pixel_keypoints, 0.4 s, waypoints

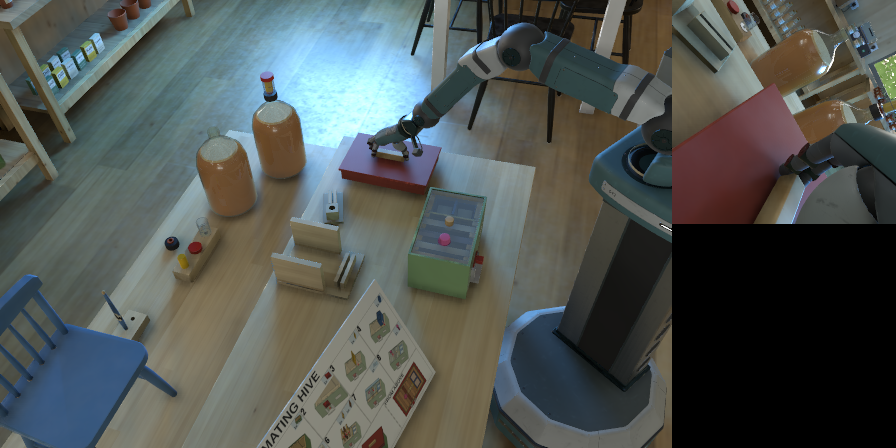R 163 -209 1792, 16 44 89, -95 -18 26, 85, tips 16 -2 125, 22 98 127, 3 97 125. Base. Camera 2065, -8 -67 -74

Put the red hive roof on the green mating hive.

R556284496575328494547318496t499524500i498488502m501488500 B500500500
